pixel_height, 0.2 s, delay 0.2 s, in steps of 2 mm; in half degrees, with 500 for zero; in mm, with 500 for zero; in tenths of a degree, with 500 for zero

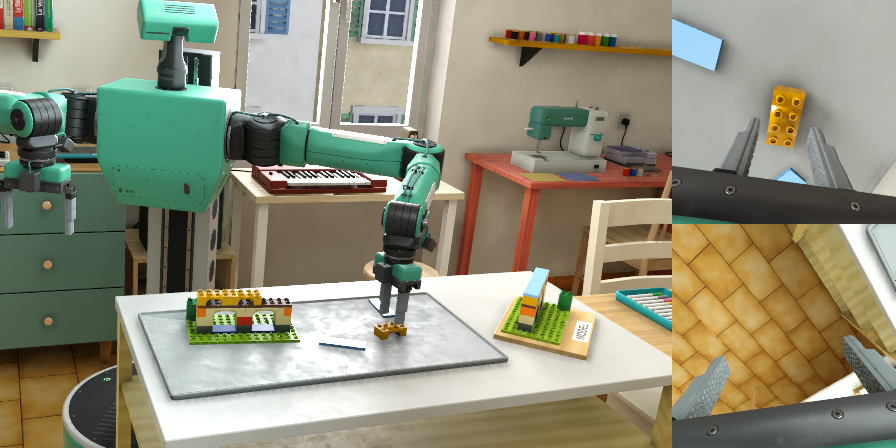R -528 514 1492, 0 100 0, 100 -1 -9, 110. L 181 675 1587, 0 100 0, 51 0 -86, 46. Base. Camera 1514, 3 29 96, 100 -9 0

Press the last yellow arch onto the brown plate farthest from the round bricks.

R038224500 L392312419500500500500 B500500500
